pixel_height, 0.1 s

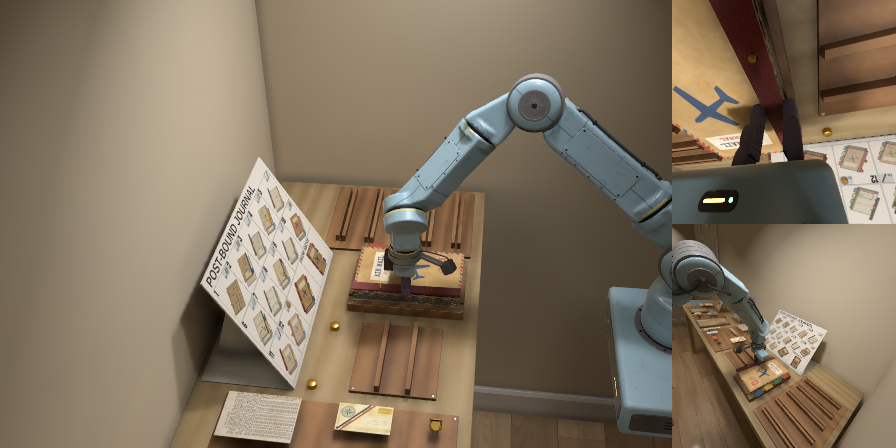R 83 1179 1307, 0 100 -1, -18 -1 -98, 21. Base. Camera 1240, -3 61 79, 100 5 0

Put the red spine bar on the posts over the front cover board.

R404288061500500501479 B500500500
